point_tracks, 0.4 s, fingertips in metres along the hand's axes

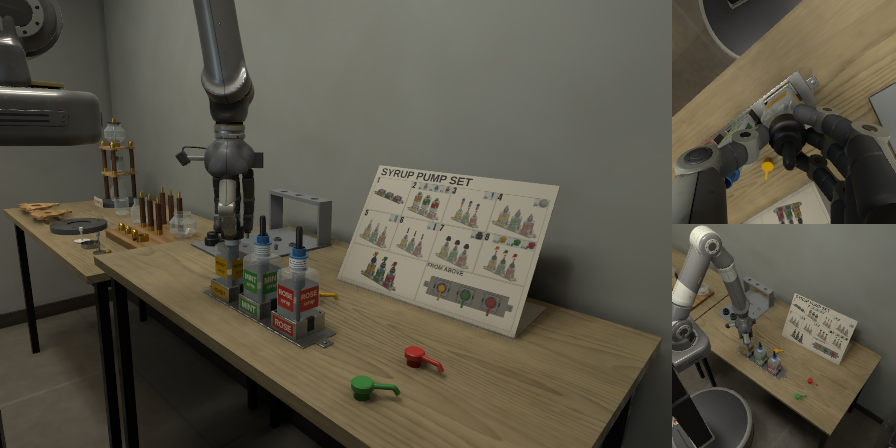R -213 4 923, -3 97 23, -9 -23 97, 38, tips 0 -28 174, 30 18 174, 0 34 178, -30 18 174. Base. Camera 381, 3 -97 -23
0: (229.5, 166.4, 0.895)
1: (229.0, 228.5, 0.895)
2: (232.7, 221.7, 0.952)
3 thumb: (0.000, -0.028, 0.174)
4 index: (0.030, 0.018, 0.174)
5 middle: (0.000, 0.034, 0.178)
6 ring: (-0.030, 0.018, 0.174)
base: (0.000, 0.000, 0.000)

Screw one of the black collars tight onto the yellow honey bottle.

0: (228.7, 165.7, 0.898)
1: (221.6, 226.0, 0.909)
2: (238.2, 222.4, 0.943)
3 thumb: (0.000, -0.012, 0.169)
4 index: (0.030, 0.018, 0.175)
5 middle: (0.000, 0.017, 0.175)
6 ring: (-0.030, 0.018, 0.176)
